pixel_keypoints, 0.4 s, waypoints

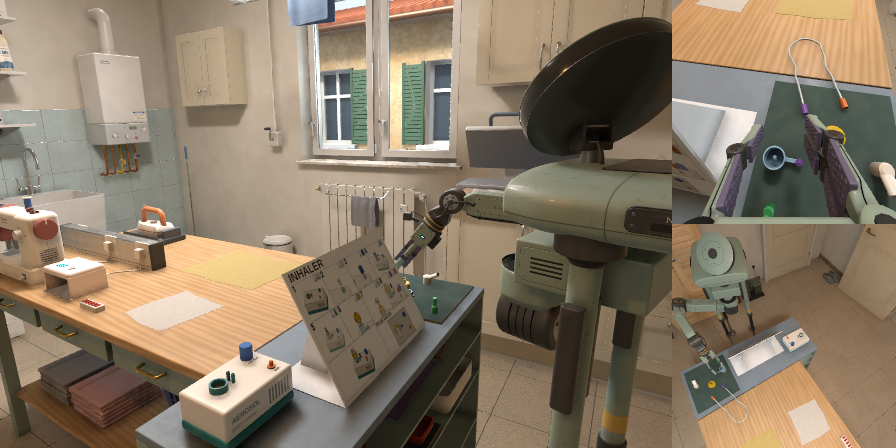R 195 115 1338, -54 73 41, 39 -21 90, 52. Base. Camera 1382, -3 -97 -24

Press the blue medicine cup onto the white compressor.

R597519480568568477572556479 B500500500
